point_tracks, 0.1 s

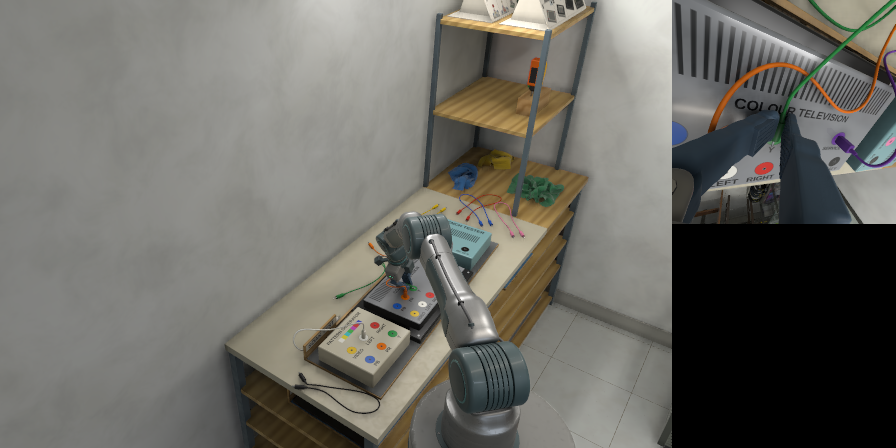R 245 204 1959, 29 63 72, 50 -74 45, 8. Base. Camera 1325, -2 -83 -55
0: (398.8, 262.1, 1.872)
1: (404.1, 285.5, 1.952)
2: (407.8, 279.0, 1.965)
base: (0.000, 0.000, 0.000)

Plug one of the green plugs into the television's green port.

0: (398.9, 262.6, 1.873)
1: (404.4, 285.6, 1.954)
2: (407.7, 279.8, 1.965)
base: (0.000, 0.000, -0.001)
